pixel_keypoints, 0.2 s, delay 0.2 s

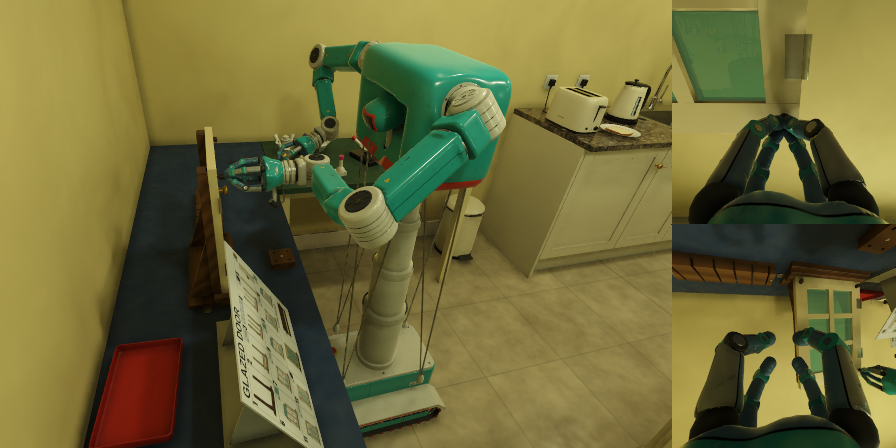R -183 -215 1394, -76 61 -22, 16 -15 -97, 30, tips 0 -22 123, 22 0 123, 0 22 123, -22 0 123. L -255 -114 953, -96 10 -26, 15 97 -17, 1, tips 0 7 124, 7 0 124, 0 -7 124, -7 0 124. Base. Camera 1585, 7 -83 -55

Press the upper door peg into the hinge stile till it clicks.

R473378500447412504447403496i500500500m500500500r500500500 L439423494389433494388424493t500486491i479500487m500521487r520500488 B500500500
